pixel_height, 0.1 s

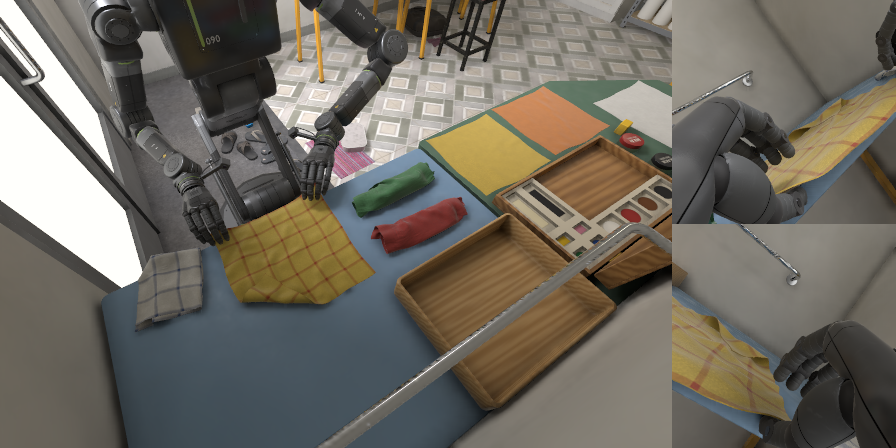R -285 646 420, 40 64 -65, 34 -77 -55, 32, tips 15 23 124, 21 70 125, 4 70 125, -13 68 122, -28 71 109. L -84 647 547, -14 64 -75, 11 77 63, 29, tips 16 -26 124, 21 -70 125, 4 -71 125, -12 -68 122, -27 -70 109. Base. Camera 663, -2 82 57, 100 2 0

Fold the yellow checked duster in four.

R222234017500500500492t500504500i500496500m500496500r500498500l500497500 L308193016500500500494t499498500i500504500m500505500r500502500l500502500 B500500500
